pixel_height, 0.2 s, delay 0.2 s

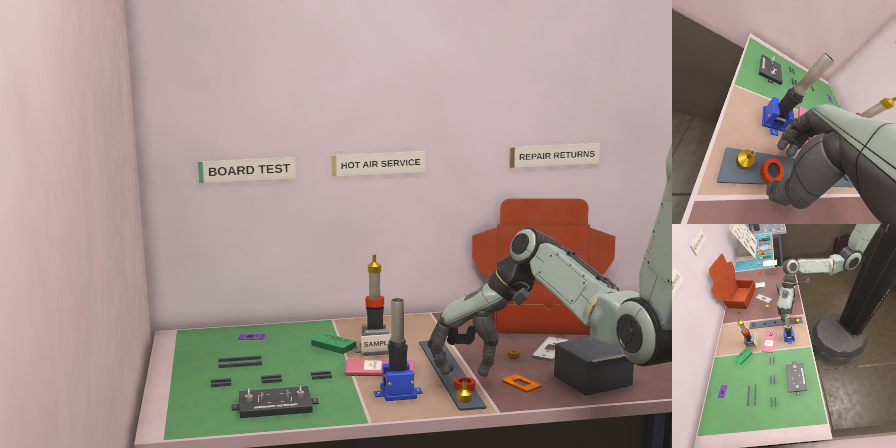R 228 682 1592, 0 100 0, -95 0 31, 50, tips 19 21 148, 30 91 149, 8 91 150, -13 49 80. Camera 733, -1 24 97, 100 2 0

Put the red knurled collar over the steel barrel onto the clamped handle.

R463377028500500500492t501506500i500496500m500495500r500500500
